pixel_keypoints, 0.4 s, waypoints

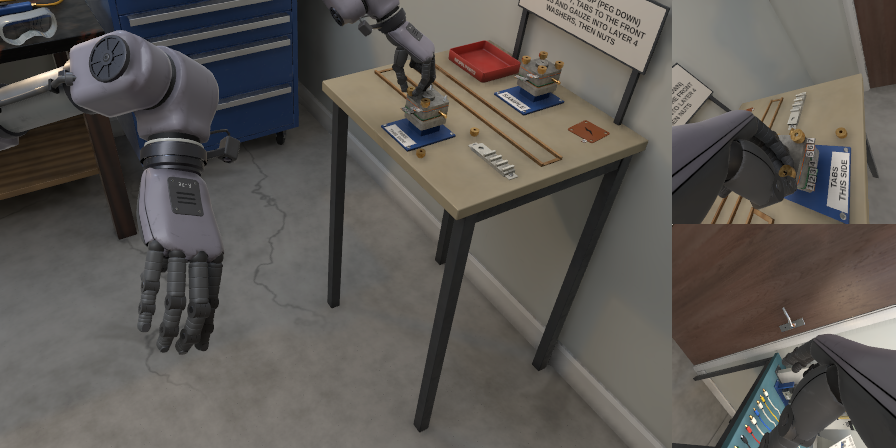R -172 84 661, -38 87 31, 56 49 -67, 96, tips 15 -12 123, 26 105 124, 5 106 125, -16 106 122, -40 102 103. L 163 -296 1390, -3 75 66, -94 -24 23, 10, tips 14 -35 124, 22 -60 125, 5 -60 125, -12 -41 57, -27 -39 53. Base. Camera 797, 3 -75 -66

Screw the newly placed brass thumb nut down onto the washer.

R371468499314574499357671498t500500500 L579219499571294500578299498t505471487i499514495m500515493r500499498l500499499 B500500500
